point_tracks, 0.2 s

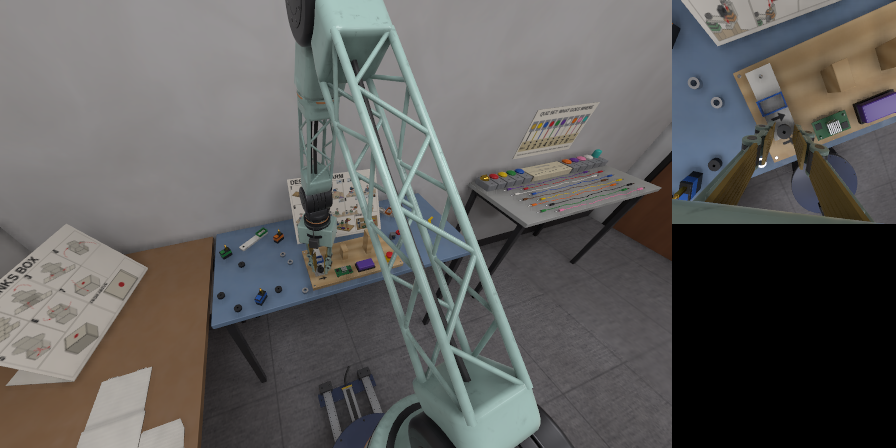R -62 171 970, 0 75 66, 98 14 -16, 36. Base. Camera 826, 0 -75 -66
0: (318.1, 245.0, 0.891)
1: (312.8, 264.4, 0.974)
2: (326.2, 266.8, 0.965)
base: (0.000, 0.000, 0.000)

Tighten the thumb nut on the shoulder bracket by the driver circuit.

0: (318.0, 245.0, 0.890)
1: (312.5, 266.3, 0.967)
2: (326.4, 265.0, 0.972)
base: (0.000, 0.000, -0.001)
